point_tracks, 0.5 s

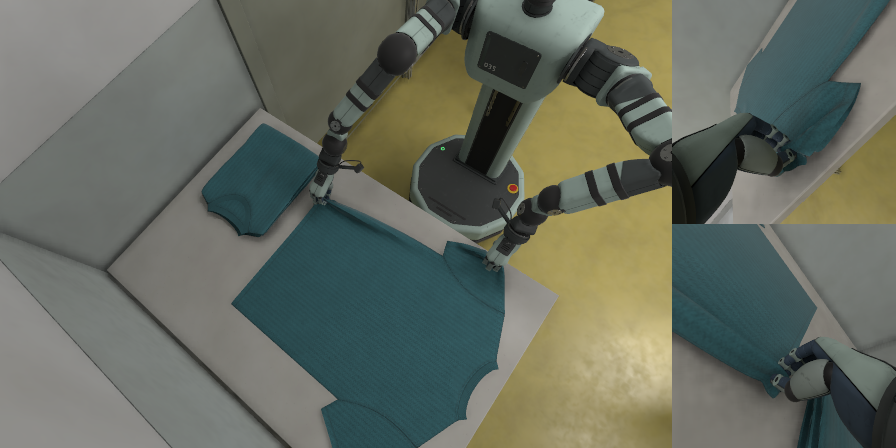R -31 -81 1243, 13 36 92, -62 76 -21, 0, tips 14 37 102, 17 50 105, 3 50 105, -11 45 102. L 437 99 1118, 13 35 93, 62 -76 21, 0, tips 13 -39 102, 16 -50 105, 4 -48 104, -10 -44 102. Base. Camera 1154, -11 -36 -93
0: (318.8, 179.6, 1.132)
1: (327.2, 194.9, 1.245)
2: (323.2, 199.7, 1.241)
3: (0.014, 0.037, 0.102)
4: (0.017, 0.050, 0.105)
5: (0.003, 0.050, 0.105)
6: (-0.011, 0.045, 0.102)
10: (500.3, 245.1, 1.007)
11: (491.1, 255.2, 1.120)
12: (487.3, 260.7, 1.116)
13: (0.013, -0.039, 0.102)
14: (0.016, -0.050, 0.105)
15: (0.004, -0.048, 0.104)
16: (-0.010, -0.044, 0.102)
base: (0.000, 0.000, 0.000)

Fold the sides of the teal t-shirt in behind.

0: (320.2, 178.2, 1.133)
1: (328.5, 193.6, 1.246)
2: (324.5, 198.3, 1.242)
3: (0.016, 0.057, 0.091)
4: (0.016, 0.033, 0.098)
5: (0.004, 0.042, 0.101)
10: (501.6, 243.4, 1.008)
11: (492.5, 253.4, 1.121)
12: (488.7, 258.9, 1.117)
13: (0.016, -0.058, 0.091)
14: (0.017, -0.033, 0.098)
15: (0.004, -0.041, 0.101)
16: (-0.010, -0.045, 0.102)
